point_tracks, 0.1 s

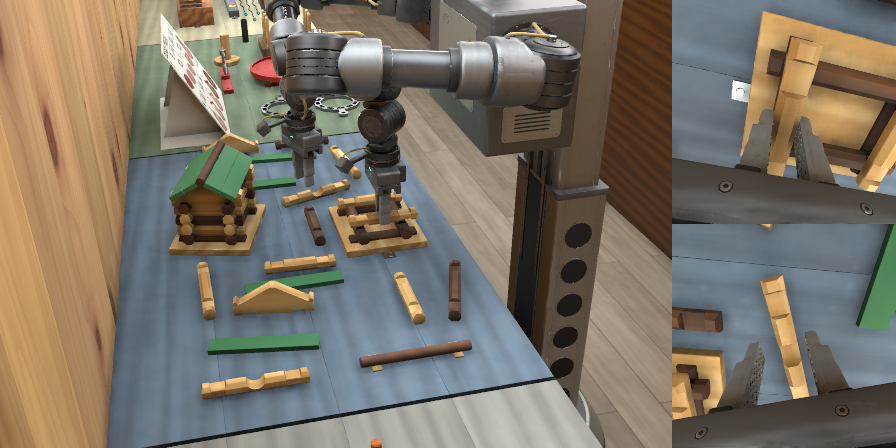R -73 -107 1785, 4 87 49, -49 -41 77, 40. L 96 -18 1602, 4 87 49, -20 -47 86, 21. Base. Camera 838, -4 -87 -49
0: (299.7, 127.1, 1.727)
1: (309.2, 180.8, 1.762)
2: (297.1, 171.3, 1.808)
10: (381.3, 160.9, 1.544)
11: (379.4, 209.7, 1.619)
12: (384.4, 218.9, 1.584)
base: (0.000, 0.000, 0.000)

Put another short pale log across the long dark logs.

0: (300.9, 141.5, 1.744)
1: (310.2, 194.4, 1.779)
2: (298.3, 184.6, 1.826)
10: (381.1, 168.7, 1.551)
11: (380.3, 219.2, 1.618)
12: (382.8, 223.7, 1.601)
